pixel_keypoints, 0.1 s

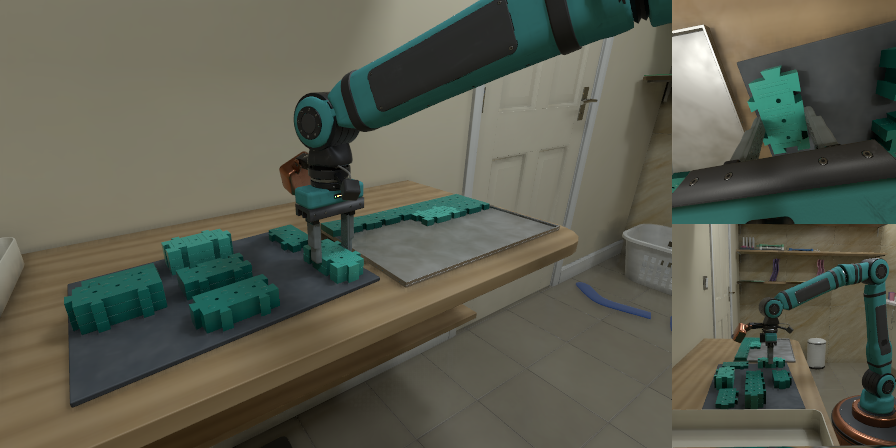R -7 47 642, 3 93 36, -81 23 -53, 55. Camera 316, -2 -93 -36

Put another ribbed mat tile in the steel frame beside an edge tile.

R494432497510523494480538500
